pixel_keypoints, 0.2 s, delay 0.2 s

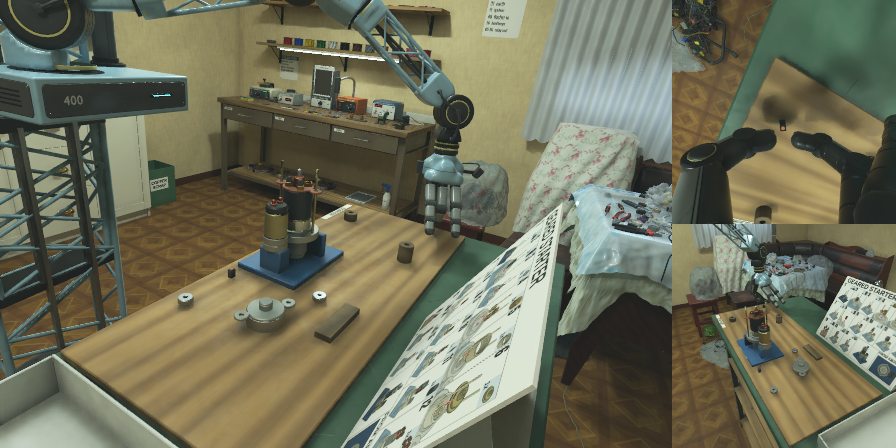R 255 -9 1072, -10 95 31, -7 30 -95, 17, tips 0 -21 158, 30 125 157, 0 19 160, -30 125 157. Base. Camera 426, 10 -92 -38

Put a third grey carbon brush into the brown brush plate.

R603432500594496497597501504t500500500i500500500m500500500r500500500 B500500500
